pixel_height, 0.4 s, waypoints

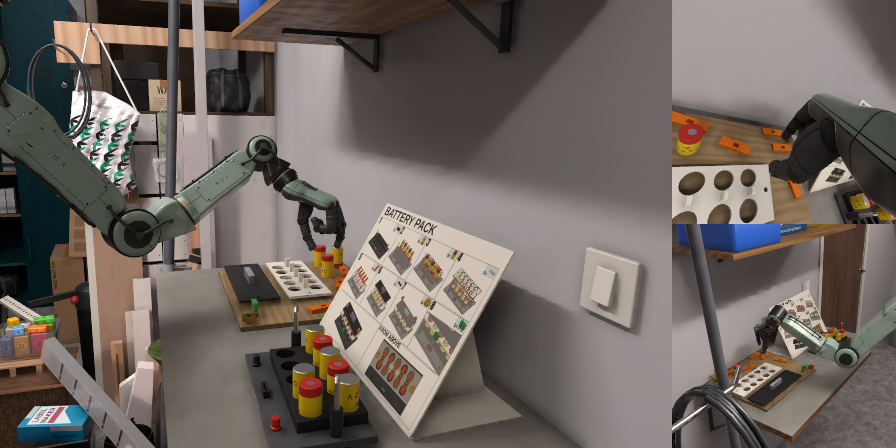R -22 311 1267, 14 99 -3, 97 -14 -19, 26, tips 19 25 149, 20 88 150, 8 53 90, -14 48 80. Base. Camera 453, 0 20 98, 100 -2 0

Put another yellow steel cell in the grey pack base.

R326236126500492500499t500500500i500500500m500500499r500500499
